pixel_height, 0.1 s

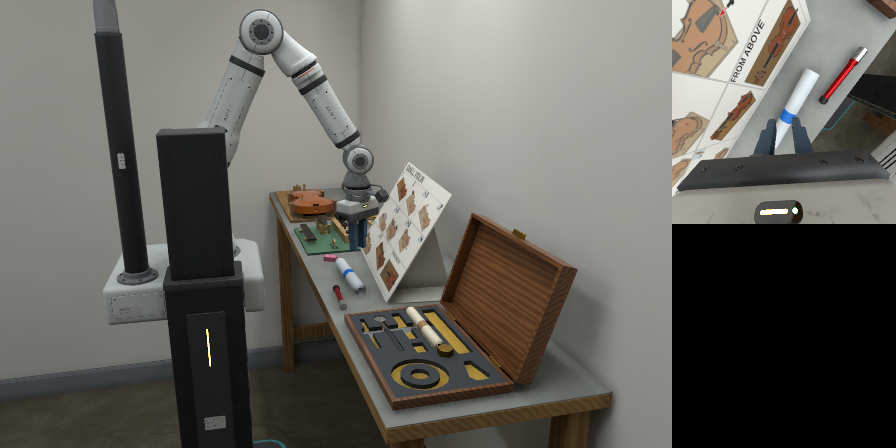R 50 476 1397, 0 100 -1, -70 -1 -71, 22. Base. Camera 582, 0 29 96, 100 1 0

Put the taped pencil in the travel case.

R354237105501487500500 B500500500
